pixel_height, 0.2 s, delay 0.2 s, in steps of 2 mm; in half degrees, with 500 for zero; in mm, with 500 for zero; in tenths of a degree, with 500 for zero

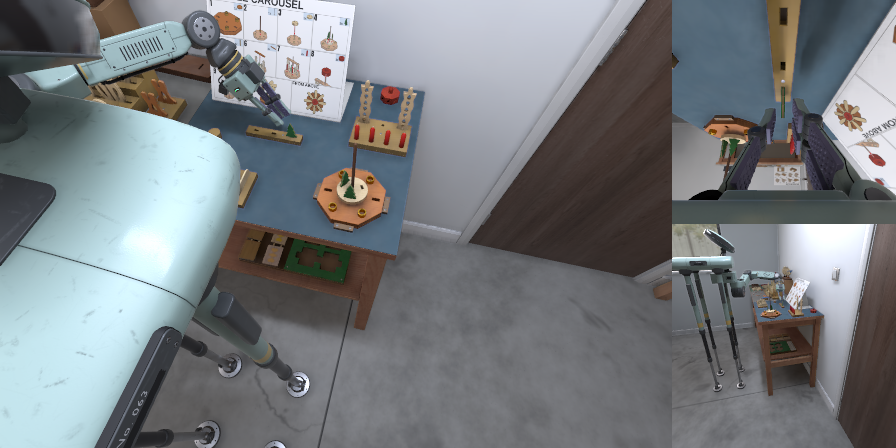R -146 609 685, 57 81 -14, 23 0 97, 21. Base. Camera 1541, 0 86 51, 100 0 0

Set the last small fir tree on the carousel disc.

R279116464 B500500500
